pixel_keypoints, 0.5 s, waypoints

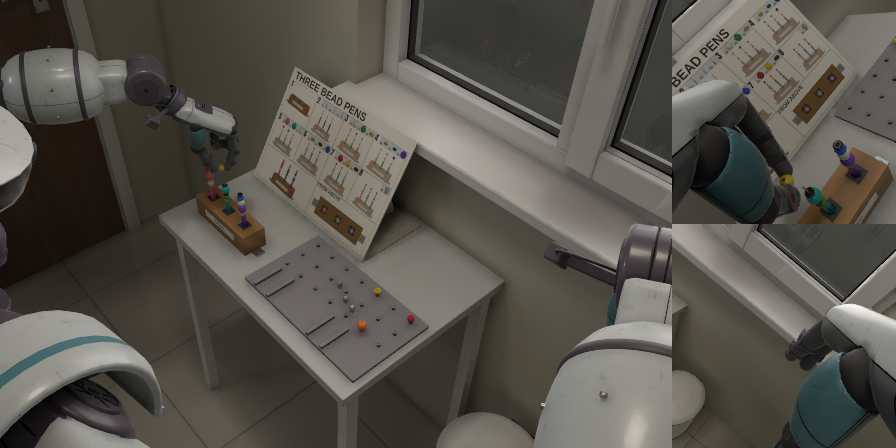R 345 142 811, -1 75 67, 64 -51 58, 119, tips 21 -14 152, 30 130 154, 6 130 155. L -255 -133 1514, 4 73 68, -97 19 -15, 2, tips 22 -42 153, 24 -72 155, 9 -56 79. Base. Camera 1823, 0 -74 -67

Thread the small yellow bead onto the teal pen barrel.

R820573499763734500809626499 L377351502383419503390416502t501492497i501509497m500501500 B500500500
